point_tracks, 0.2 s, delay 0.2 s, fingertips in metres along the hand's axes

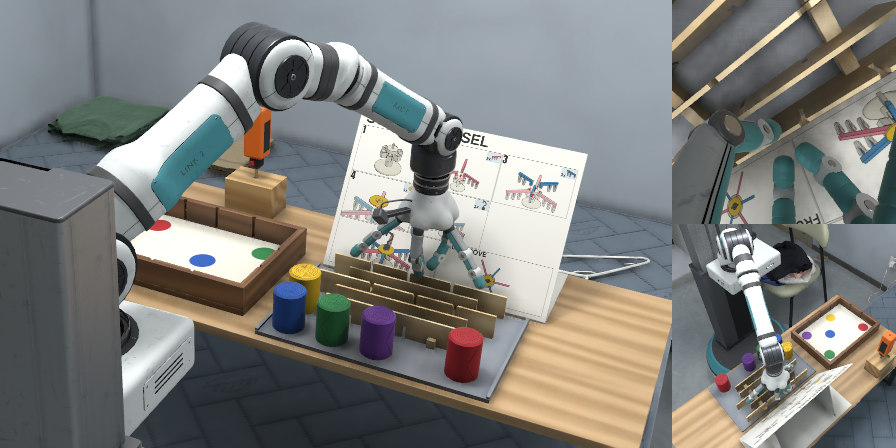R 151 71 1759, -5 88 47, 40 -41 82, 19, tips 0 -18 146, 113 -37 129, 10 14 146, -10 14 146, -113 -37 129. Camera 1257, 6 -89 -46
0: (427.9, 202.5, 1.703)
1: (418.1, 268.9, 1.744)
2: (425.5, 258.9, 1.775)
3 thumb: (0.000, -0.018, 0.146)
4 index: (0.113, -0.037, 0.129)
5 middle: (0.010, 0.014, 0.146)
6 ring: (-0.010, 0.014, 0.146)
7 little: (-0.113, -0.037, 0.129)

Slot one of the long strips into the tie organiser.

0: (427.4, 213.3, 1.714)
1: (416.6, 279.3, 1.753)
2: (424.0, 269.4, 1.785)
